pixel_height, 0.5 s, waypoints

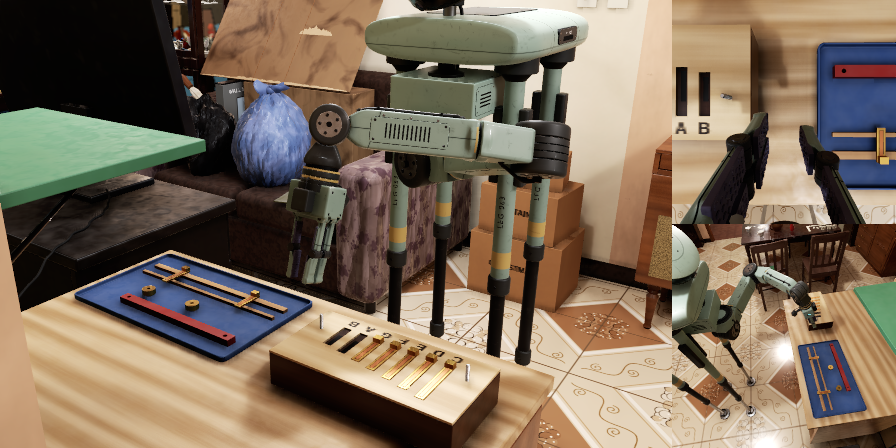R -57 481 1050, -19 95 -27, -81 1 59, 30. Base. Camera 612, 0 35 93, 100 0 0

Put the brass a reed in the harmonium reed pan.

R231250108500500501500 B500500500
